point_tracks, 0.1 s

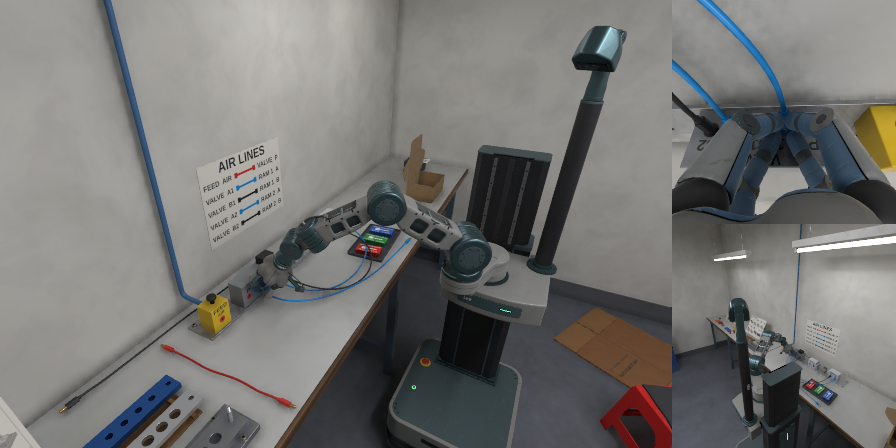R -240 212 1223, -47 60 65, -88 -20 -44, 11, tips 0 -12 160, 14 0 160, 0 17 157, -18 0 157. Base. Camera 822, -1 -88 -47
0: (275.8, 268.4, 1.145)
1: (267.1, 287.6, 1.230)
2: (258.3, 286.4, 1.217)
3: (0.000, -0.012, 0.160)
4: (0.014, 0.000, 0.160)
5: (0.000, 0.017, 0.157)
6: (-0.018, 0.000, 0.157)
base: (0.000, 0.000, 0.000)

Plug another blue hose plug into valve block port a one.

0: (274.4, 267.7, 1.147)
1: (264.1, 286.6, 1.230)
2: (258.3, 285.8, 1.221)
3: (0.000, 0.027, 0.131)
4: (-0.040, 0.000, 0.108)
